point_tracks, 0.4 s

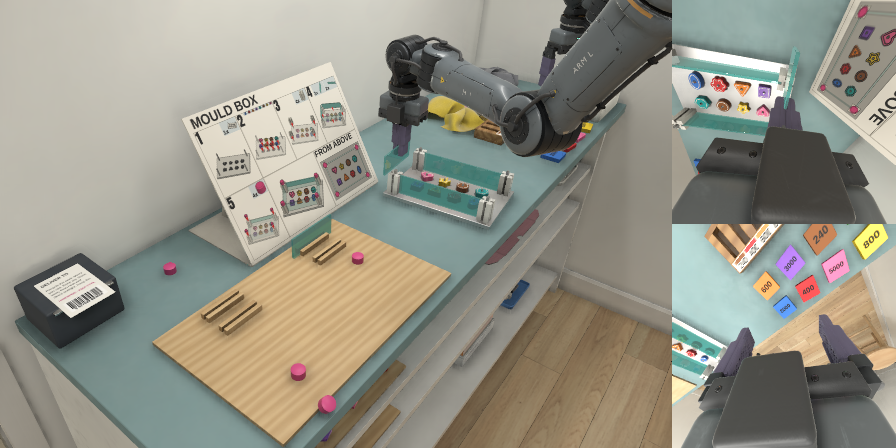R 562 -361 1342, -1 82 57, 93 -21 31, 94. L 144 -168 1201, 0 83 56, -83 -31 46, 3. Base. Camera 655, 1 -82 -57
0: (572.4, 29.1, 1.275)
1: (541.7, 81.4, 1.325)
2: (578.1, 75.7, 1.360)
10: (403.3, 96.1, 1.133)
11: (394.8, 146.3, 1.206)
12: (404.0, 148.9, 1.196)
base: (0.000, 0.000, 0.000)

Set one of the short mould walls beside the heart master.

0: (572.3, 29.1, 1.275)
1: (541.6, 81.4, 1.325)
2: (578.0, 75.8, 1.360)
10: (415.9, 89.1, 1.182)
11: (407.5, 138.1, 1.254)
12: (415.3, 140.1, 1.245)
